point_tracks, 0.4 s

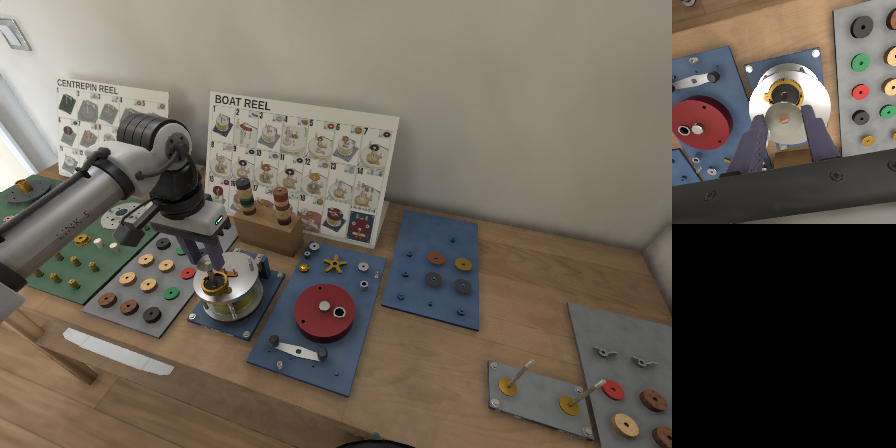R -225 61 557, 1 73 68, -95 -20 22, 36. Base. Head 18 43. Camera 602, 0 -73 -68
0: (182.4, 204.9, 0.475)
1: (219.6, 261.8, 0.551)
2: (191.5, 254.6, 0.563)
base: (0.000, 0.000, 0.000)
head: (0.315, 0.749)

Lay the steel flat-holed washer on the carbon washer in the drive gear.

0: (182.2, 207.9, 0.479)
1: (218.2, 264.0, 0.555)
2: (191.6, 257.0, 0.567)
head: (0.313, 0.750)
